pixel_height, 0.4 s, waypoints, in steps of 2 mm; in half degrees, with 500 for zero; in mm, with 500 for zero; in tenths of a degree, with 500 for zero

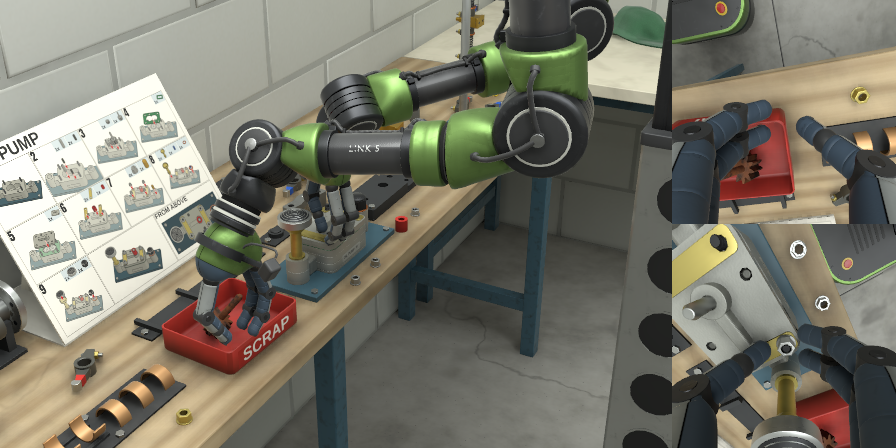R -34 695 1304, 0 100 0, 56 0 -83, 22, tips 0 -20 145, 12 19 147, -12 19 147. L -153 686 1020, 0 100 0, -73 0 -69, 20, tips 0 19 145, 12 -18 147, -12 -18 147. Base. Camera 1578, -2 47 88, 100 3 0

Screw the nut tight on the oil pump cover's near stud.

R328223446500500500499t500499501i500499500m500500500 L236326446500500500501t500500500i500500500m500500500
